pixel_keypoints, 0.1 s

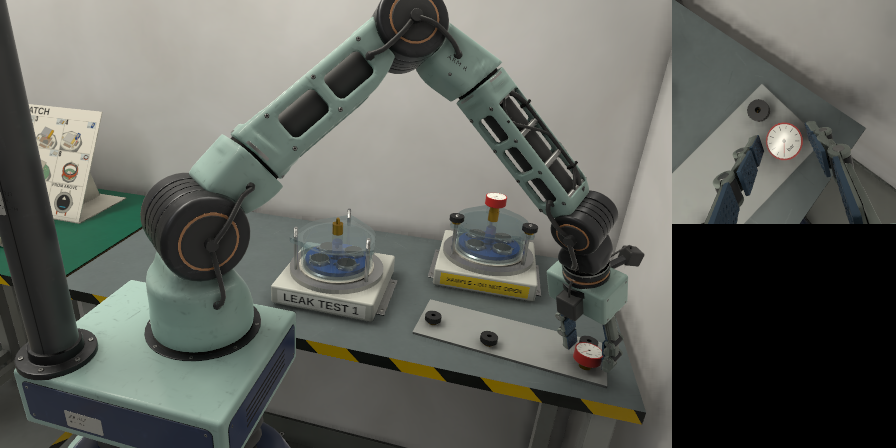R 423 207 874, 31 75 59, 56 36 -75, 58. Base. Camera 1437, 3 -91 -41

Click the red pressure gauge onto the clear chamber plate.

R747616503728669503771706503 B500500500
